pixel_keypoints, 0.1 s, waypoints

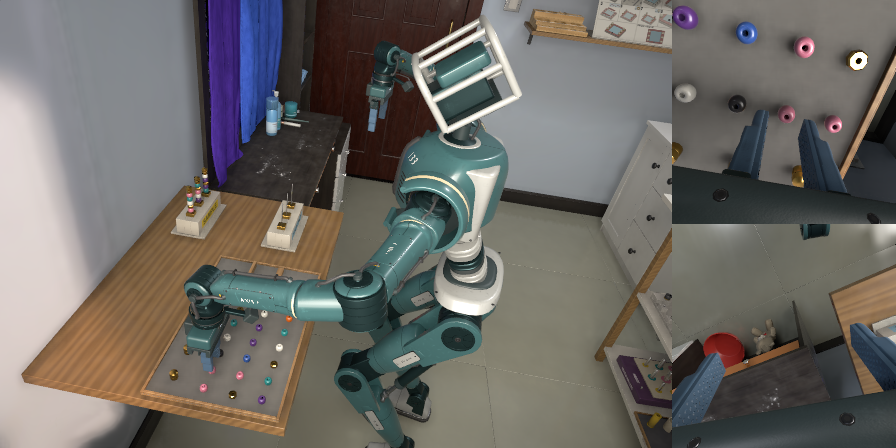R 130 -326 1521, -10 82 56, -34 50 -79, 110. L -263 285 1018, -9 82 57, -16 55 -82, 28. Base. Camera 883, 10 -82 -57

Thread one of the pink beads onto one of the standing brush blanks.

R545289500545335500534356500 L373647505371718505380692505 B500500500
